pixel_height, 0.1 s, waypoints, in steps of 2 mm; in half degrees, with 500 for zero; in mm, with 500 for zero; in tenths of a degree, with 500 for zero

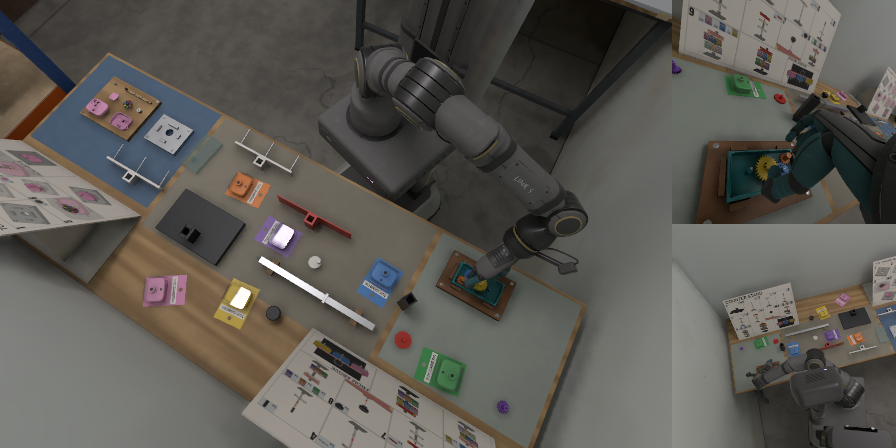R 288 782 135, 6 97 -22, -95 -2 -32, 26, tips 13 13 91, 13 65 92, 6 37 59. Base. Camera 1640, -2 95 32, 100 2 0

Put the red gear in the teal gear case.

R481282436500501501499t500500500i500500500m499500503 B499500500
